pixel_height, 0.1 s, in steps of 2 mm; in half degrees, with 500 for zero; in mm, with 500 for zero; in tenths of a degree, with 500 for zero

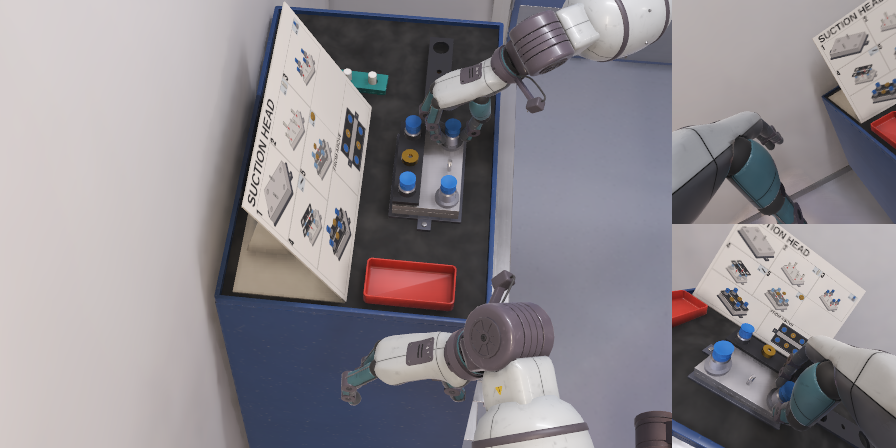R 184 1464 1148, -4 100 0, -99 -4 12, 23, tips 22 36 154, 34 79 155, 9 79 155. L 75 1348 601, 0 100 0, 100 0 -8, 119, tips 22 14 152, 30 -130 154, 6 -130 154. Base. Camera 2489, -1 84 55, 100 2 0

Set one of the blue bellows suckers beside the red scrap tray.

R452131512500500500483t501516495i499493498m499494497 L405388570 B500500500
